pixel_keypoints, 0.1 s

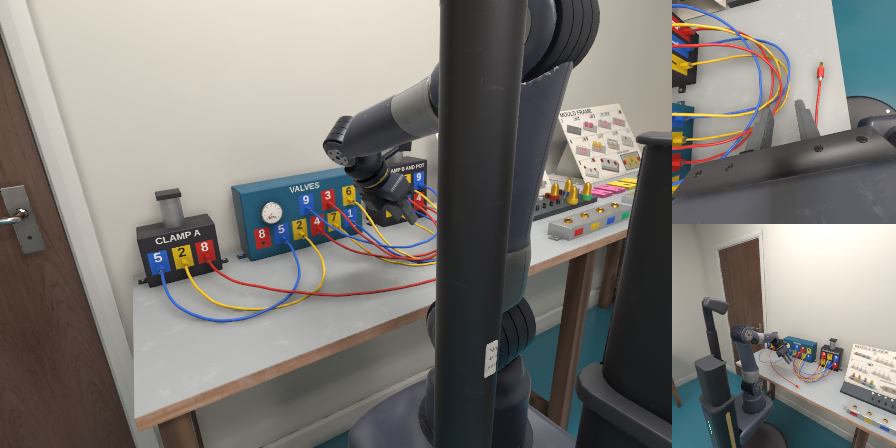R 144 -17 799, 56 57 61, 60 23 -77, 32. Base. Camera 398, -7 -94 -33

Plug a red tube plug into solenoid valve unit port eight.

R565445516587495504604504499 B500500500
